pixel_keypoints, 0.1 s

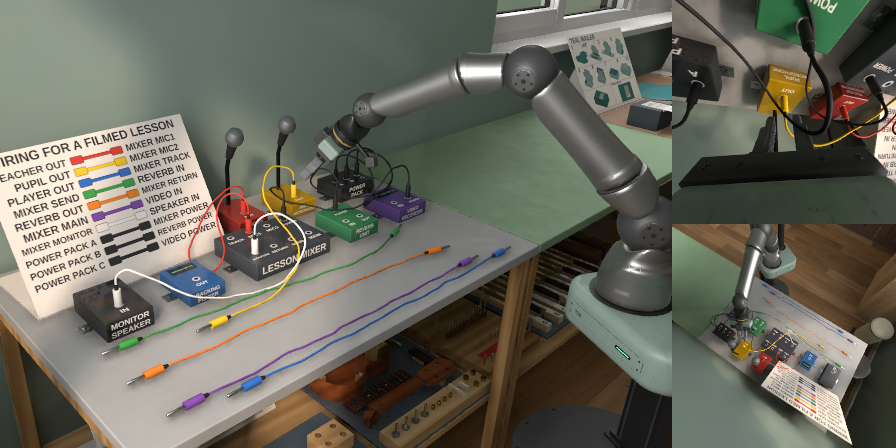R -65 -124 1592, -63 56 54, -37 39 -84, 24. Base. Camera 687, 3 -90 -43

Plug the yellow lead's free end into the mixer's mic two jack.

R503361494475406494468414494 B500500500
